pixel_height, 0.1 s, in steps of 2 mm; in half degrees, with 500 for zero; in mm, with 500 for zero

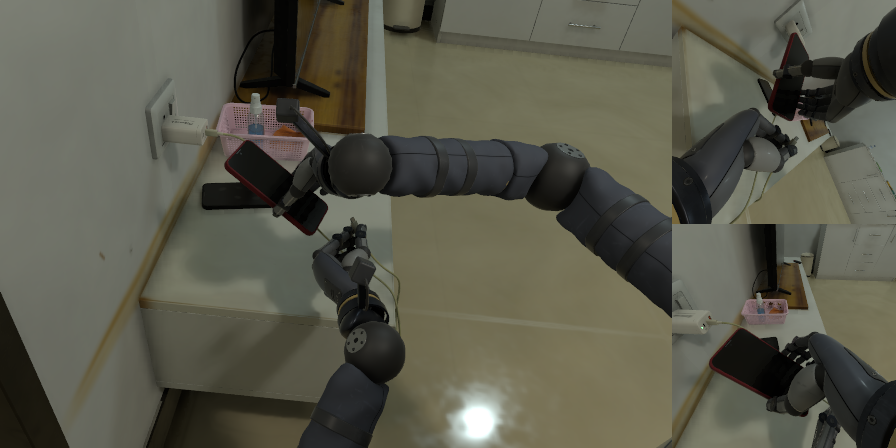R -29 461 653, -54 81 22, 31 -5 95, 72, tips 13 3 124, 21 90 125, 4 90 125, -12 90 122, -28 87 109. L 78 508 616, 43 -2 90, 88 -20 -42, 0, tips 25 -43 123, 21 -56 127, 4 -46 123, -11 -42 118, -27 -49 109. Camera 983, 5 62 78, 100 -9 0

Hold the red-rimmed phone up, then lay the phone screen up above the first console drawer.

R304166275503509516485t504559483i499467495m500481497r500491500l500500500 L352221241497495504500t499454465i497536481m501510493r499501500l500500499
